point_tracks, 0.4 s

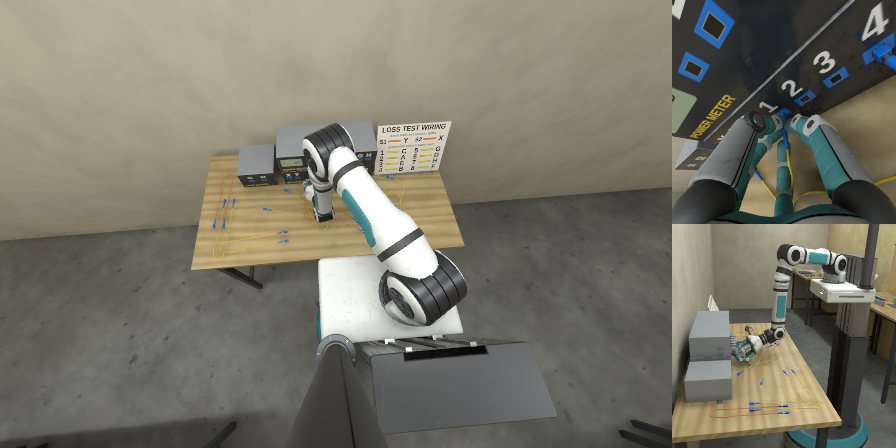R -117 -209 1081, -27 -65 71, -7 75 66, 26, tips 0 -10 146, 8 3 145, 16 22 141, -16 22 141, -10 0 146. Base. Camera 950, 0 -41 -91
0: (316.1, 193.7, 0.996)
1: (310.9, 175.5, 1.066)
2: (310.8, 183.9, 1.096)
3: (0.000, -0.010, 0.146)
4: (0.008, 0.003, 0.145)
5: (0.016, 0.022, 0.141)
6: (-0.016, 0.022, 0.141)
7: (-0.010, 0.000, 0.146)
base: (0.000, 0.000, 0.000)

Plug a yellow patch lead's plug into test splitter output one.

0: (315.8, 194.5, 1.004)
1: (310.8, 174.3, 1.064)
2: (310.6, 183.3, 1.101)
3: (0.000, -0.019, 0.144)
4: (-0.001, -0.002, 0.141)
5: (0.017, 0.022, 0.141)
7: (0.001, -0.002, 0.141)
